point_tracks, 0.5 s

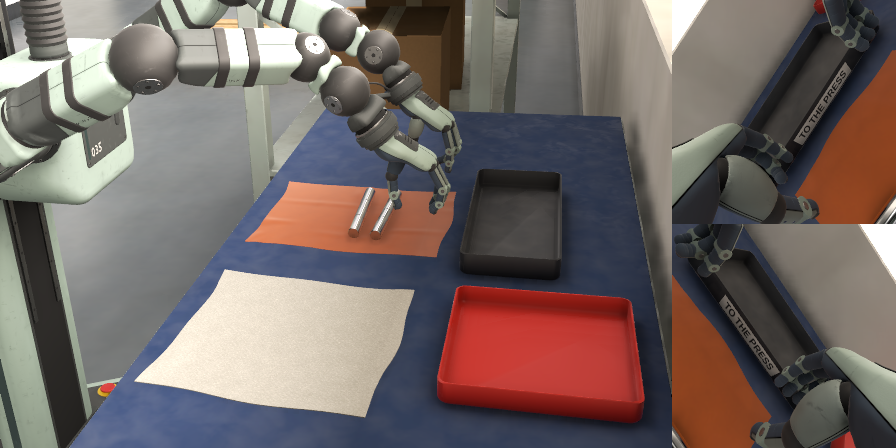R 119 -33 1293, 5 90 43, 99 1 -12, 40, tips 12 13 105, 18 65 105, 3 65 105, -10 66 102. L 159 -102 1436, 4 90 43, -92 -14 37, 33, tips 12 -13 106, 17 -68 107, 3 -49 98, -10 -53 100. Base. Camera 606, -4 -90 -43
0: (413.9, 124.6, 1.242)
1: (394.6, 201.0, 1.297)
2: (434.7, 201.1, 1.290)
3: (0.012, 0.013, 0.105)
4: (0.018, 0.065, 0.105)
5: (0.003, 0.065, 0.105)
6: (-0.010, 0.066, 0.102)
10: (431.9, 91.3, 1.384)
11: (415.9, 159.5, 1.446)
12: (446.8, 163.1, 1.426)
13: (0.012, -0.013, 0.106)
14: (0.017, -0.068, 0.107)
15: (0.003, -0.049, 0.098)
16: (-0.010, -0.053, 0.100)
base: (0.000, 0.000, 0.000)

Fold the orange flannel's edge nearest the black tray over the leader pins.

0: (413.9, 124.5, 1.242)
1: (394.5, 200.9, 1.297)
2: (434.8, 201.0, 1.290)
3: (0.013, 0.014, 0.105)
10: (431.9, 91.2, 1.384)
11: (408.2, 158.6, 1.451)
12: (454.8, 164.0, 1.421)
13: (0.013, 0.010, 0.104)
14: (0.012, -0.089, 0.103)
15: (0.005, -0.037, 0.064)
16: (-0.008, -0.034, 0.058)
